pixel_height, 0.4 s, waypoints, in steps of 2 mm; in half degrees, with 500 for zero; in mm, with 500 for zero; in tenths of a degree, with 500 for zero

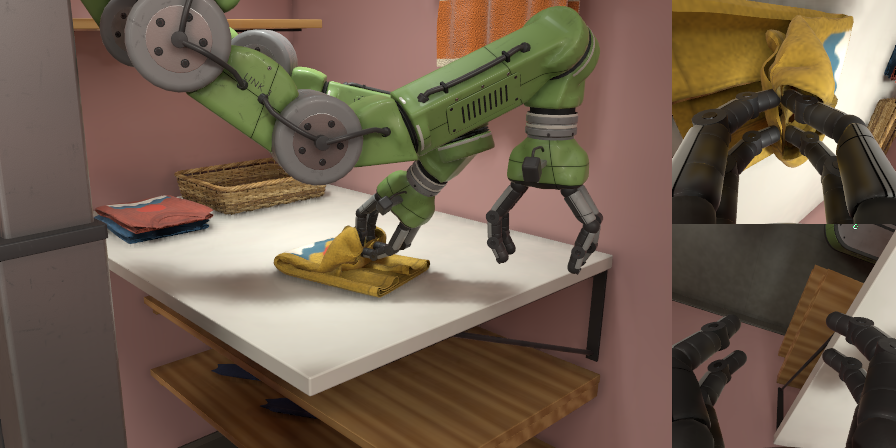R 257 272 821, 0 100 0, -88 0 48, 72, tips 18 -44 147, 18 44 147, -18 44 147, -18 -44 147. L 52 336 1079, -52 76 39, -60 -65 46, 0, tips 18 4 147, 18 -11 146, -18 -10 146, -18 6 148. Base. Camera 1193, 0 27 96, 100 1 0

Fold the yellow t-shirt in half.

R543254461500515500501t500500500i500500500m500500500r500500500 L369246425501500502500t500474484i500534479m500534479r500464475 B500500500
